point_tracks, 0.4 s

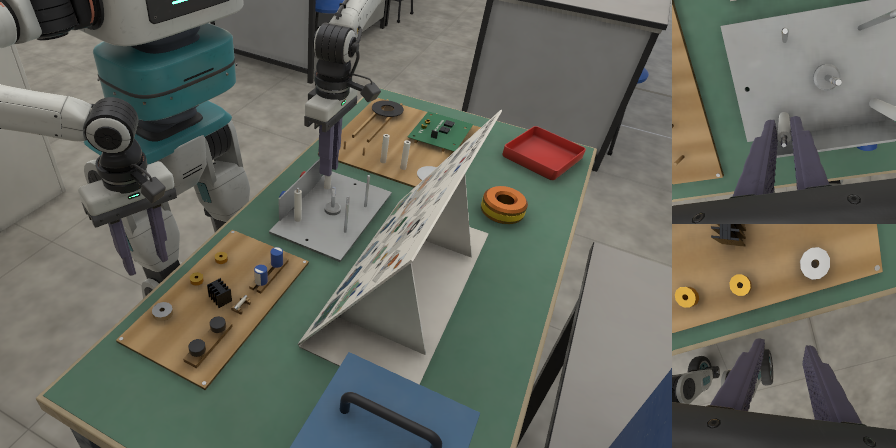R -323 60 904, -5 76 65, -79 37 -49, 45. L -15 -120 1102, -5 76 65, -47 56 -69, 17. Base. Camera 686, 5 -76 -65
0: (130.8, 203.0, 0.826)
1: (162.9, 250.8, 0.920)
2: (125.8, 266.2, 0.888)
10: (330.4, 113.1, 1.024)
11: (323.6, 169.3, 1.089)
12: (332.1, 160.8, 1.114)
base: (0.000, 0.000, 0.000)

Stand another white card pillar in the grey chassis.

0: (131.1, 203.2, 0.826)
1: (163.1, 251.0, 0.920)
2: (126.0, 266.4, 0.888)
10: (330.9, 105.6, 1.014)
11: (322.7, 164.2, 1.075)
12: (333.8, 153.2, 1.108)
